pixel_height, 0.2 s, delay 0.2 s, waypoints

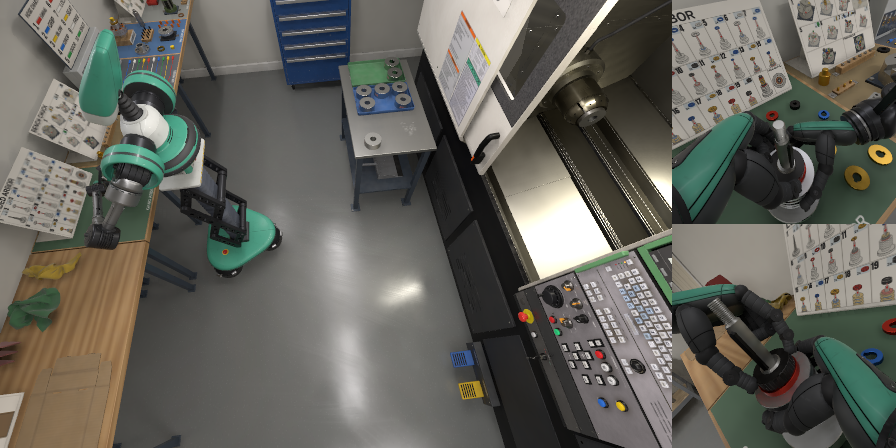R -1195 1284 808, 42 37 -83, -89 0 -45, 65, tips 16 9 124, 21 88 125, 4 90 125, -12 92 121, -28 89 109. L -1202 1235 819, 9 87 49, 98 0 -19, 27, tips 14 -18 124, 13 -76 125, 7 -44 69, -10 -40 61, -21 -40 55. Base. Camera 1361, -2 90 43, 100 2 0

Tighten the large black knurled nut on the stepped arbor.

R121192077501500500485t500524497i500487500m500495500r500493500l500499500 L114185125499507500486t504469492i506533490m500500498r500500497l500500499 B500500500
